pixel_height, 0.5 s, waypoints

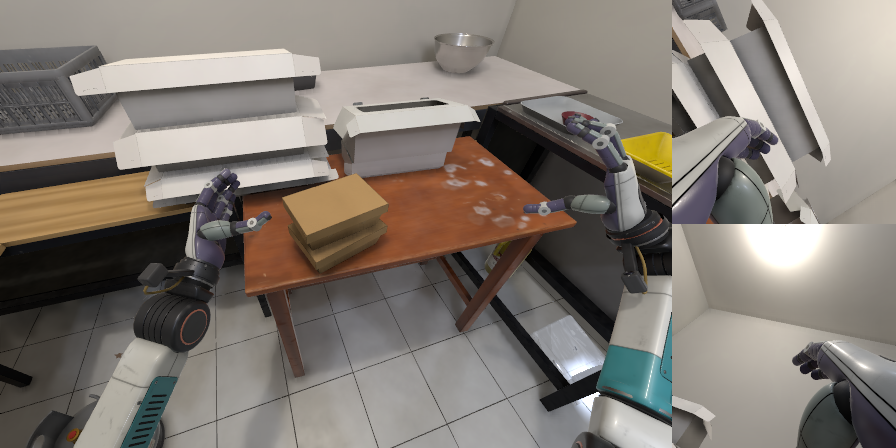R 331 245 365, -78 10 62, -2 -99 14, 93, tips 14 -25 115, 21 118 110, 4 119 114, -12 120 110, -29 114 88. L -152 291 366, 76 -32 57, 62 6 -78, 93, tips 15 20 117, 22 -113 113, 4 -114 117, -12 -115 114, -29 -111 92. Camera 474, 0 71 71, 100 0 0

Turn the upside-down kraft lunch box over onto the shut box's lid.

done
